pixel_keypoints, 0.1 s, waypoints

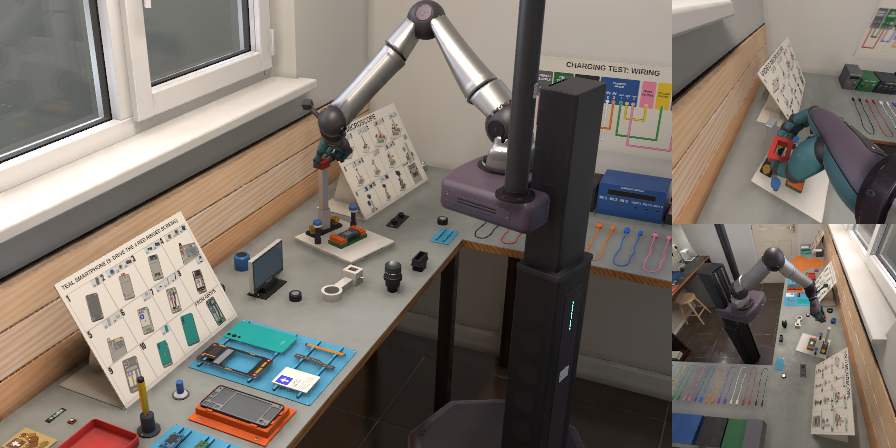R -39 -181 2273, -43 63 65, 60 -34 72, 35, tips 15 21 124, 24 71 126, 6 71 126, -11 43 56, -22 42 51. Base. Camera 1053, -1 -91 -42

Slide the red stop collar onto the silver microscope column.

R503347522483393524491388519t501513498i499492498m499493498r501500500l501500500 B500500500
